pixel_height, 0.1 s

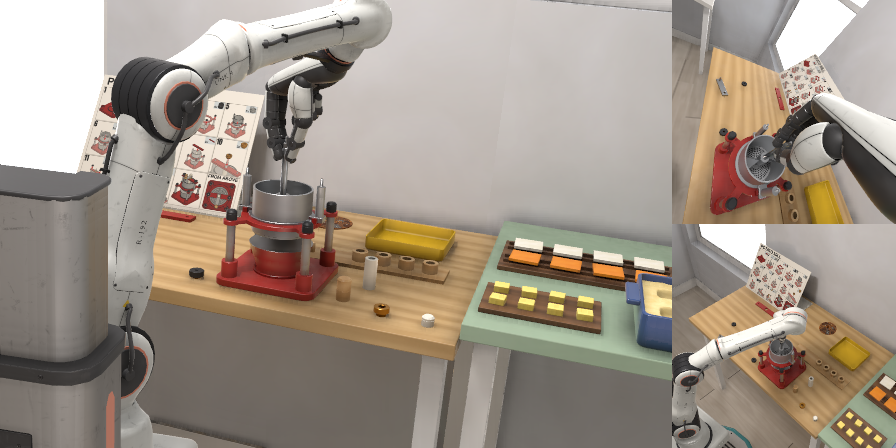R -61 349 1531, -3 100 4, -64 -5 76, 0, tips 22 56 176, 34 75 178, 8 76 177, -15 61 79, -31 59 73. Base. Camera 596, 2 30 95, 100 -8 0

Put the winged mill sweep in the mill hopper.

R286153241500500500500t502512496i498494498m500495497r500501500l501500500
